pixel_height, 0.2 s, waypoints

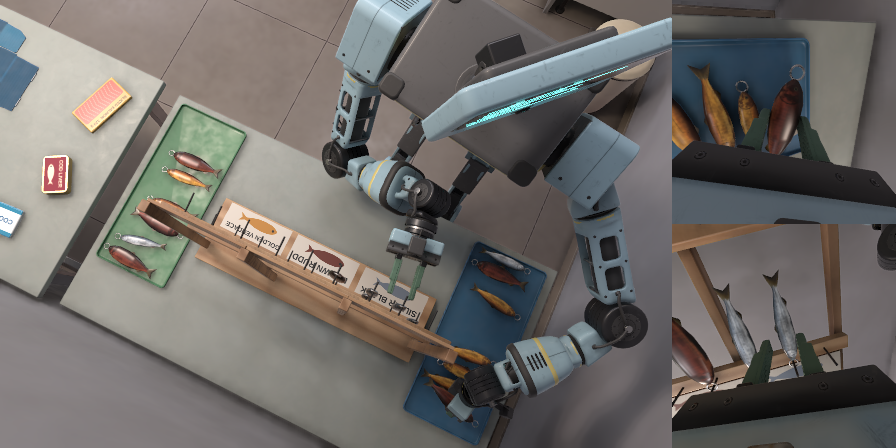R 142 1101 64, -31 3 -95, 95 -1 -31, 34. L 310 1380 -206, -9 93 -35, -67 -32 -67, 40. Base. Camera 1447, 0 98 19, 100 0 0

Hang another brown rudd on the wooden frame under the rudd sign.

R391280331514491499500 L456402077486512501498 B500500500
